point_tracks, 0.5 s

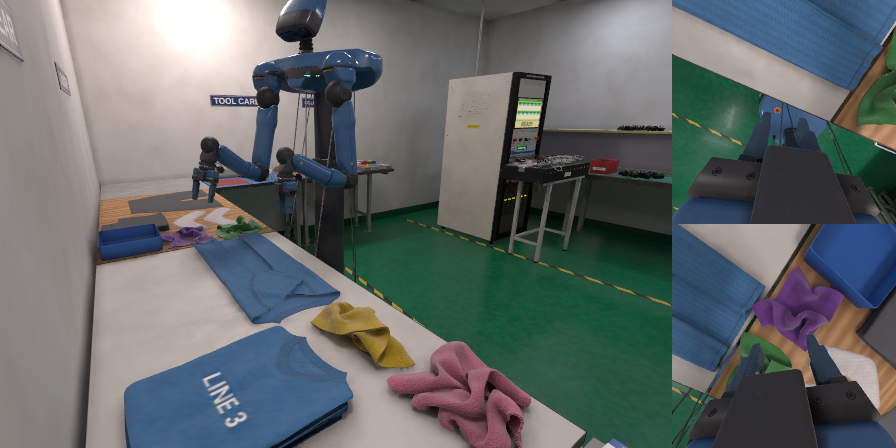R -565 -109 1447, -18 98 12, -97 -20 15, 62. L -215 -59 1441, -4 97 24, -73 -19 66, 37. Base. Camera 1278, -1 -96 -29
0: (205.7, 169.2, 1.433)
1: (210.7, 199.2, 1.441)
2: (193.1, 195.6, 1.453)
10: (284.3, 180.6, 1.412)
11: (280.1, 207.8, 1.460)
12: (288.5, 210.1, 1.422)
base: (0.000, 0.000, 0.000)

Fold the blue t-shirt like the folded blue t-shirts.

0: (200.3, 181.7, 1.369)
1: (205.9, 213.0, 1.372)
2: (192.5, 209.0, 1.414)
10: (264.7, 184.9, 1.422)
11: (261.3, 211.2, 1.481)
12: (269.6, 214.6, 1.425)
